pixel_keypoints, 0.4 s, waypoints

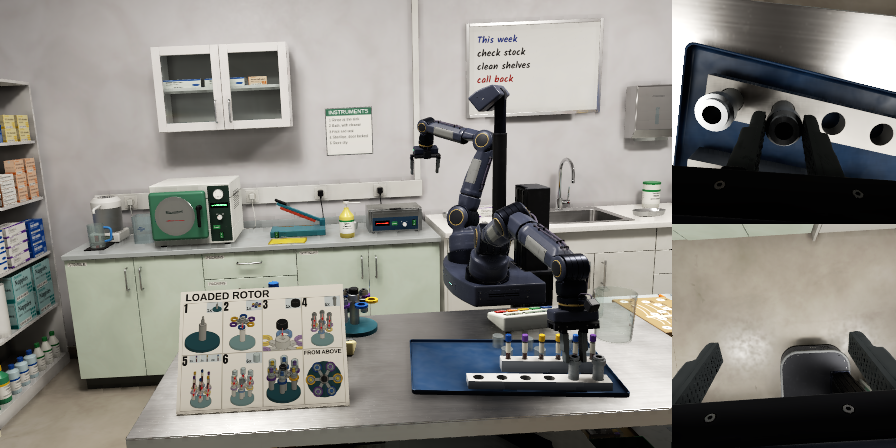R 423 -253 2611, 3 89 45, 100 -6 6, 110. L 591 331 1356, 5 100 2, -100 5 -3, 31. Base. Camera 690, -4 -98 -19

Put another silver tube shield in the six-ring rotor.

R588384500 L729591495723664496741663495 B500500500
